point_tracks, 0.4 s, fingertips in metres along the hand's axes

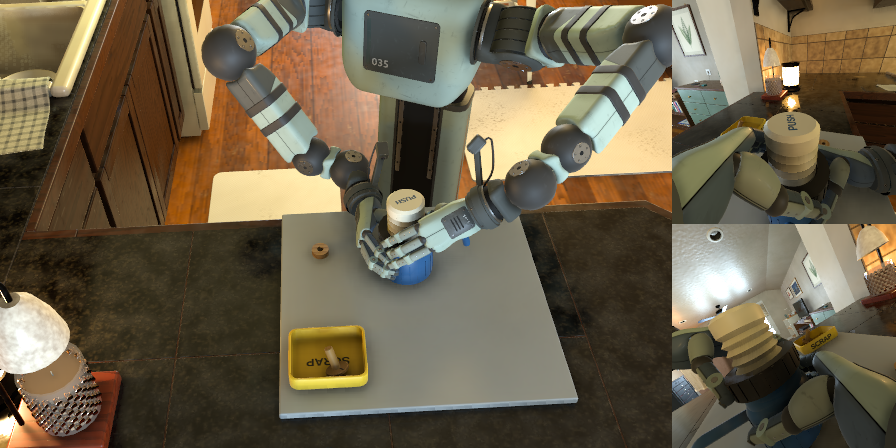R 113 40 1152, 81 50 -31, -57 57 -59, 73, tips 12 -3 105, 17 84 105, 3 82 106, -11 82 104. L 113 11 1120, -45 16 88, 74 -49 46, 78, tips 16 3 104, 19 -89 104, 2 -86 107, -12 -102 97. Base. Camera 1799, -3 -72 -69
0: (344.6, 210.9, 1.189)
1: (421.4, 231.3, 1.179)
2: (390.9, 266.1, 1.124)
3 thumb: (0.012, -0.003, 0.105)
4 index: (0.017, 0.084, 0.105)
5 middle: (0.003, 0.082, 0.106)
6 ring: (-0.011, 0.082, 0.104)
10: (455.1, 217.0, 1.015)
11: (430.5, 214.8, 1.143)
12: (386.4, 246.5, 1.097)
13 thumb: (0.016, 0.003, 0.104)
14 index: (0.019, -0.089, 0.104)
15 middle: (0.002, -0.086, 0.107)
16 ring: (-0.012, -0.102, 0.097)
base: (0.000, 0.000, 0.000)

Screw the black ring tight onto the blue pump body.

0: (345.3, 211.8, 1.188)
1: (419.9, 234.7, 1.175)
2: (394.7, 263.8, 1.128)
3 thumb: (0.010, 0.025, 0.106)
4 index: (0.016, 0.069, 0.107)
5 middle: (0.005, 0.068, 0.106)
6 ring: (-0.010, 0.077, 0.105)
10: (417.5, 229.9, 1.000)
11: (435.1, 229.8, 1.121)
12: (380.9, 232.8, 1.120)
13 thumb: (0.016, -0.024, 0.103)
14 index: (0.019, -0.076, 0.107)
15 middle: (0.003, -0.066, 0.107)
16 ring: (-0.012, -0.101, 0.098)
